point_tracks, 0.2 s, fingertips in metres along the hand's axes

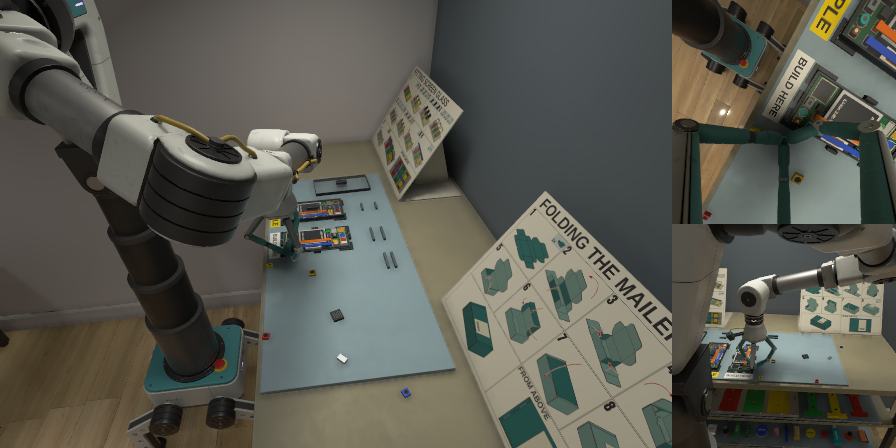R -121 85 913, 4 79 61, 99 -10 7, 6, tips 0 -9 167, 9 5 167, -8 4 167. Base. Camera 633, -4 -79 -61
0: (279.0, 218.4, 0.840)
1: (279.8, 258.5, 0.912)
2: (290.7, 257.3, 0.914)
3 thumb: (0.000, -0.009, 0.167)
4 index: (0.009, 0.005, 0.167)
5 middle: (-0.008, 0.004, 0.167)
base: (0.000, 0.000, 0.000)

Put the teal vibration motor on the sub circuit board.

0: (281.3, 208.8, 0.873)
1: (283.3, 248.0, 0.945)
2: (291.3, 247.2, 0.947)
3 thumb: (0.000, -0.007, 0.166)
4 index: (0.006, 0.004, 0.166)
5 middle: (-0.005, 0.004, 0.165)
